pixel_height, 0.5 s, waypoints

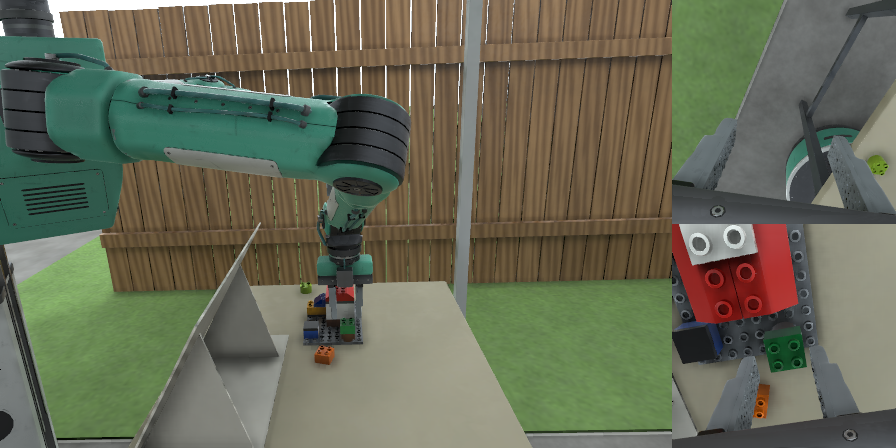R 6 452 850, 0 100 0, 100 0 -2, 41. L -19 310 1334, 0 100 0, 24 0 -97, 73. Base. Camera 521, -1 29 96, 100 4 0

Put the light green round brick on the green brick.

R328266138500494500507 L332194212 B500500500
